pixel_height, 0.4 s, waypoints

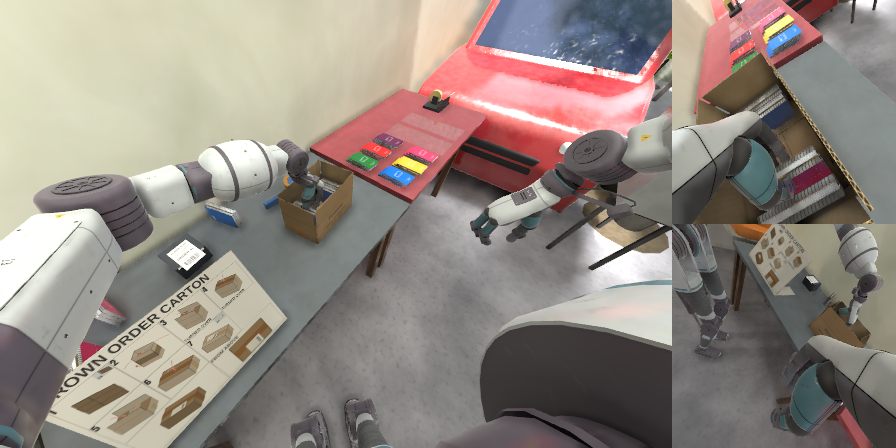R 437 499 349, 25 97 -1, -96 25 12, 37, tips 21 29 153, 29 86 154, 6 86 154. L -105 664 605, -20 94 -29, -50 -35 -80, 25, tips 21 -36 152, 29 -81 154, 5 -82 153. Base. Head -14 52. Camera 770, 0 78 62, 100 0 0

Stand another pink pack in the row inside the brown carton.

R498236271500500500499t500500500i500500500m500500500 L308209100499500500485t502481495i500513497m500506498 B500500500 E499500
